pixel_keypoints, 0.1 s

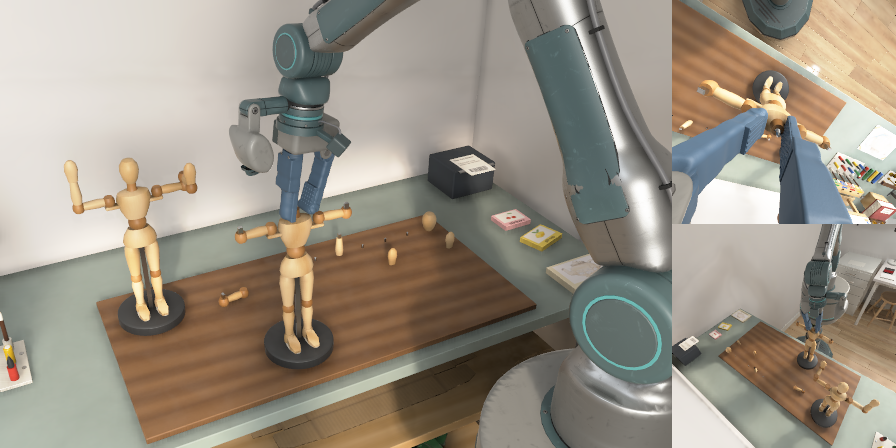R -69 -20 1121, -12 89 44, -77 19 -61, 22. Camera 844, 0 -86 -51

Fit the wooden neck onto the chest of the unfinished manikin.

R462368499467473501441482497
